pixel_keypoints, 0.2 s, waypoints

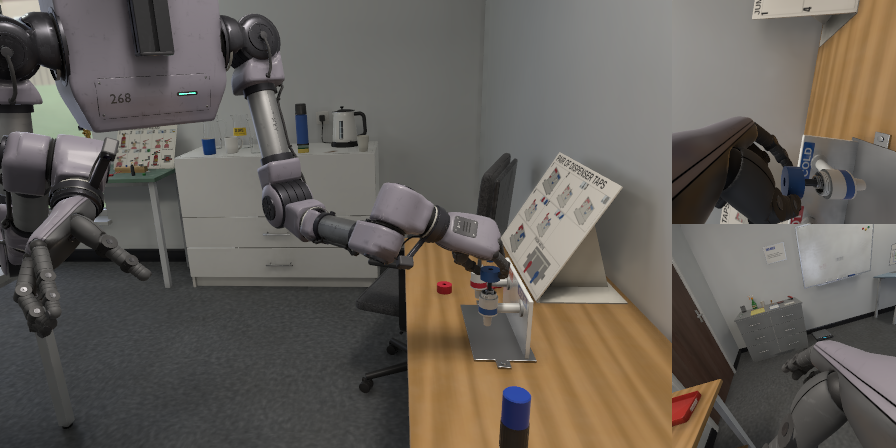R -276 78 580, 67 72 -17, -53 30 -79, 96, tips 15 -12 123, 26 105 124, 5 106 125, -16 106 122, -40 102 103. L 280 84 909, 48 54 69, -84 5 55, 16, tips 14 -25 124, 22 -68 125, 5 -45 63, -12 -42 56, -28 -39 51. Base. Camera 525, -5 -95 -30

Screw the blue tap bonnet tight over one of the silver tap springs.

R205488501 L631534507645583502657583512t503483495i499516495m500500500r500501501l500500500 B500500500
